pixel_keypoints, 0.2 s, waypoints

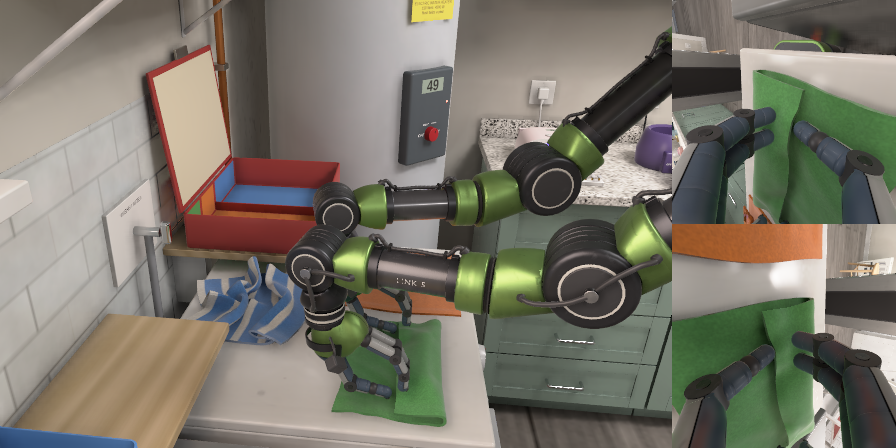R 107 170 1037, 70 68 21, 70 -61 -38, 16, tips 0 -18 146, 12 16 146, -12 16 147. L 84 241 886, 70 68 21, -70 61 38, 17, tips 0 18 146, 12 -16 146, -12 -16 146. Base. Camera 628, 1 -91 -42

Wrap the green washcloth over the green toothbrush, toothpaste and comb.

R510571499548649501566629499t500496500i500504500m500503500 L496657498541744500561723498t500503500i500497500m500496500 B500500500
